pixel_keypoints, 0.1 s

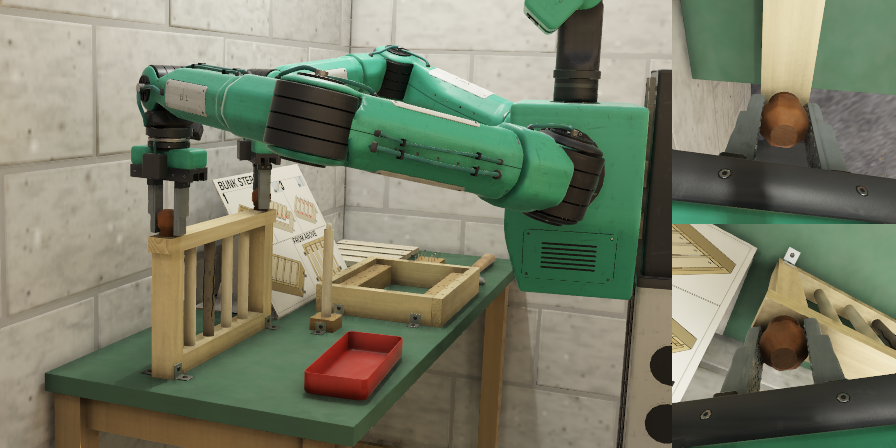R -139 -43 1731, -3 99 16, 28 16 -95, 34. L -258 3 1426, -4 99 16, 89 11 -44, 33. Camera 475, 3 -99 -16

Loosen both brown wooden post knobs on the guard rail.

R426368500422463490428465511 L333384500340501508327501491
